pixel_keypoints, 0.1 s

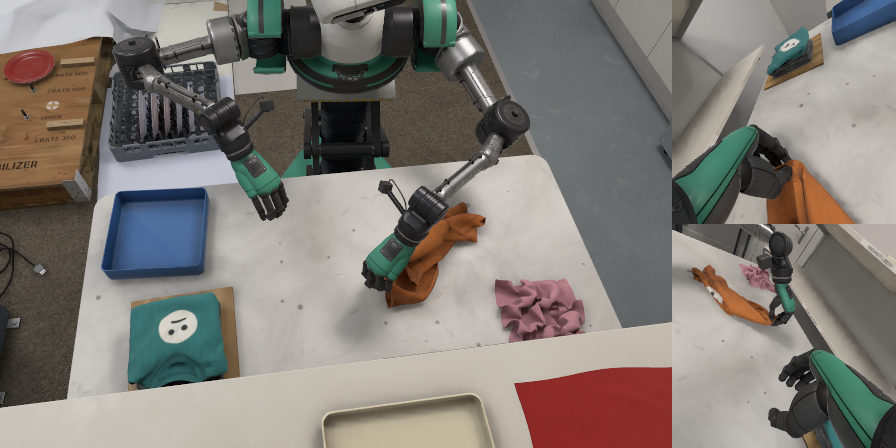R -146 -51 1122, -2 54 84, 70 61 -37, 40, tips 15 20 124, 21 74 125, 4 74 125, -13 75 121, -28 77 109. L 93 115 1141, -1 53 85, 75 -55 35, 0, tips 16 -45 121, 21 -60 125, 4 -56 124, -12 -52 122, -28 -54 109. Base. Camera 1093, 2 -53 -85

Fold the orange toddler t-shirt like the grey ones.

Rt500500500r500500500l500500500 L537549505536582505529593503t503478489i499518493m501506497r500499500l500500500 B500500500
